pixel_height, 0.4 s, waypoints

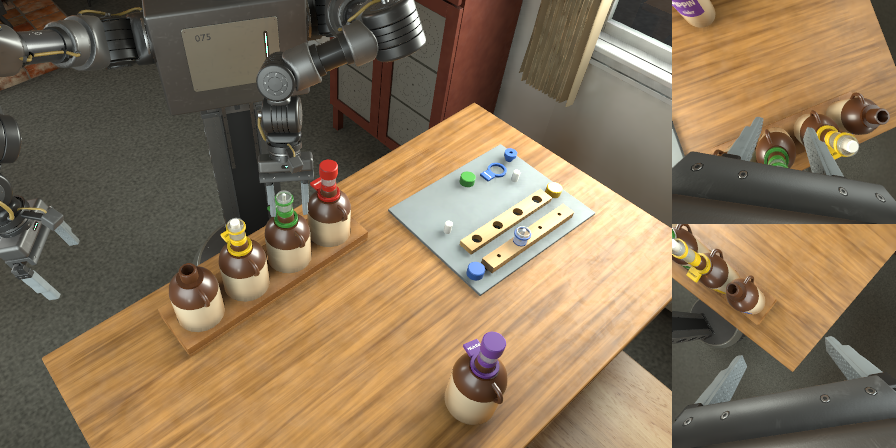R -492 845 625, 26 97 0, 1 0 -100, 110. L -99 931 840, 3 92 -38, -100 -1 -9, 57. Base. Camera 1234, 0 76 65, 100 0 0

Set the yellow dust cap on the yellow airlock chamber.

R060264389500500500500 L358207280504462500500 B500500500
